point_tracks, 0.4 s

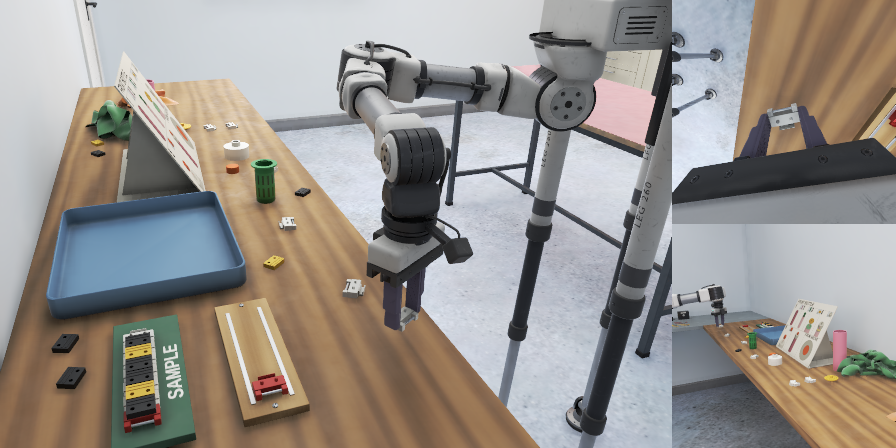R 92 119 757, 0 90 44, -65 34 -68, 39. Base. Camera 501, 0 -90 -44
0: (407.1, 232.3, 0.703)
1: (413.9, 300.8, 0.777)
2: (389.4, 320.0, 0.736)
base: (0.000, 0.000, 0.000)

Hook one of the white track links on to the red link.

0: (340.4, 226.1, 0.668)
1: (354.9, 301.9, 0.734)
2: (324.4, 314.8, 0.708)
